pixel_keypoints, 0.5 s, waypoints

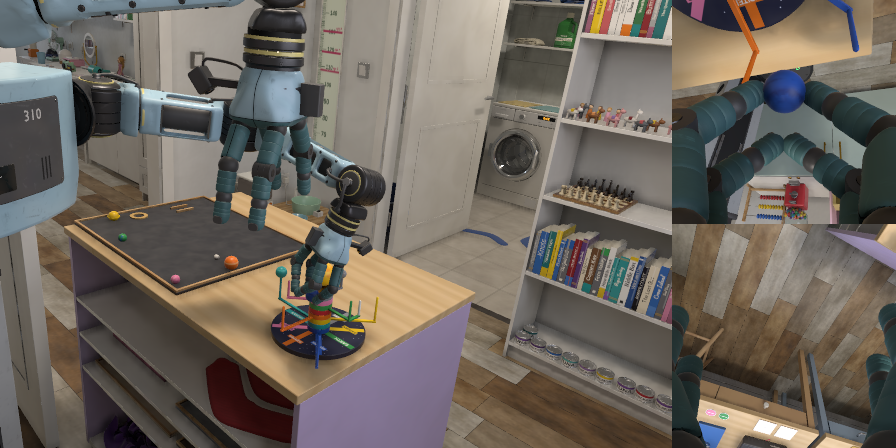R -74 -30 581, -9 93 35, 29 -31 90, 112, tips 19 -66 131, 19 66 131, -19 66 131, -19 -66 131. L -56 123 997, -45 86 24, 46 45 -76, 20, tips 18 18 131, 19 -18 131, -19 -7 127, -19 7 127. Base. Camera 1400, 9 -93 -35

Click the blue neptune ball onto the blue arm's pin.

R435287499402484500452435500 L508547469478637469474627463t500491497i500514495m500501500r500499500 B500500500
